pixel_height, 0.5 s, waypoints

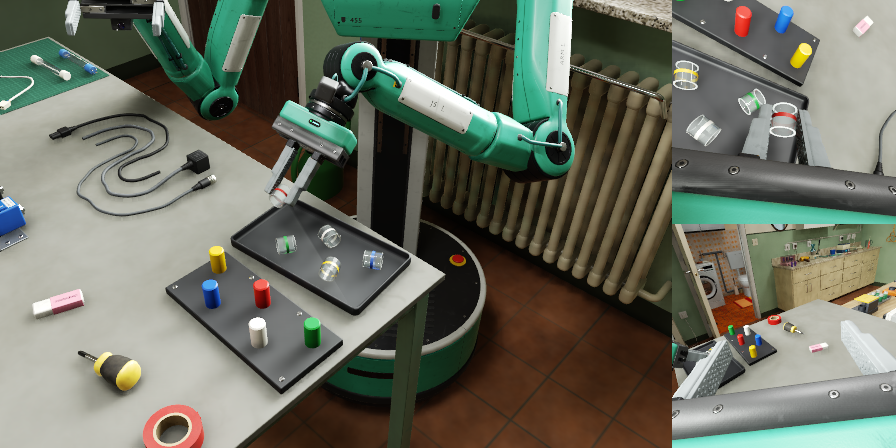R -331 362 909, 17 7 -98, -98 -9 -18, 110. L -80 538 730, -49 65 -58, -85 -20 49, 24. Camera 614, 0 63 77, 100 0 0

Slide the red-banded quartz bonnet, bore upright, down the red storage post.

R114025252500500500500 L276199097549457514495
